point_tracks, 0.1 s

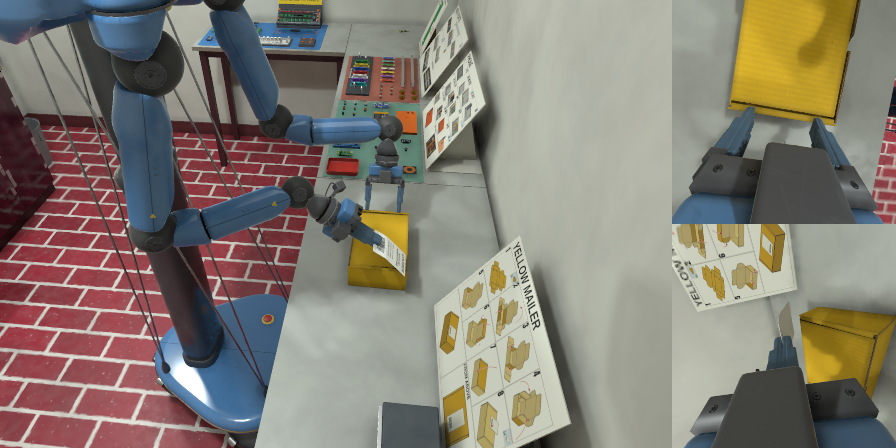R 95 40 1153, 82 50 29, -56 57 60, 0. L 138 -51 1399, -5 96 29, -99 -8 10, 80. Base. Camera 1773, 0 -75 -66
0: (333.6, 214.4, 1.118)
1: (376.8, 237.1, 1.147)
2: (371.7, 241.7, 1.160)
10: (385.5, 164.8, 1.364)
11: (365.1, 204.1, 1.404)
12: (399.3, 206.9, 1.394)
base: (0.000, 0.000, 0.000)

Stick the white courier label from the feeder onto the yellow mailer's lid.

0: (332.7, 202.7, 1.164)
1: (375.0, 224.0, 1.191)
2: (370.3, 228.6, 1.203)
10: (385.3, 166.8, 1.368)
11: (364.9, 205.9, 1.408)
12: (399.1, 208.7, 1.398)
